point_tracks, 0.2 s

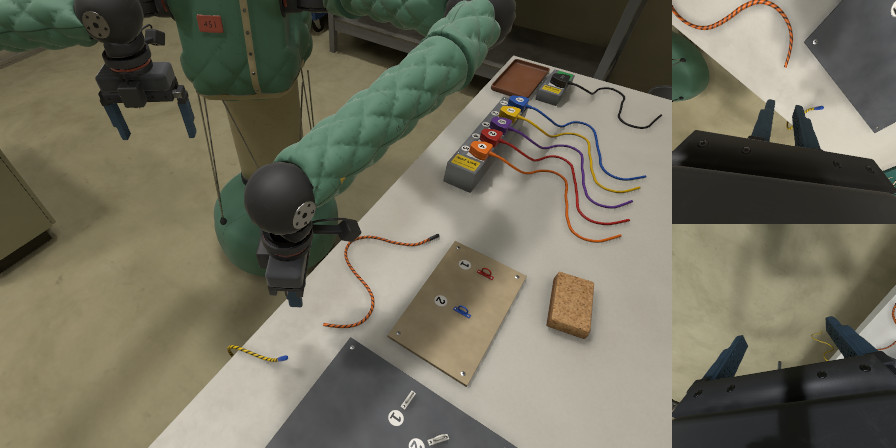R -322 -168 782, 2 66 75, 100 -3 -1, 110. L -61 105 683, 3 65 76, -8 76 -65, 26. Camera 1502, -3 -66 -75
0: (132.0, 68.1, 0.691)
1: (121.1, 130.8, 0.782)
2: (192.9, 128.7, 0.781)
10: (287.9, 242.5, 0.592)
11: (294.0, 302.4, 0.668)
12: (298.1, 277.4, 0.698)

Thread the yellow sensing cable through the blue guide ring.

0: (131.7, 68.1, 0.691)
1: (120.9, 130.9, 0.782)
2: (192.7, 128.7, 0.781)
10: (260.7, 260.5, 0.587)
11: (267.8, 318.9, 0.662)
12: (277.7, 293.7, 0.691)
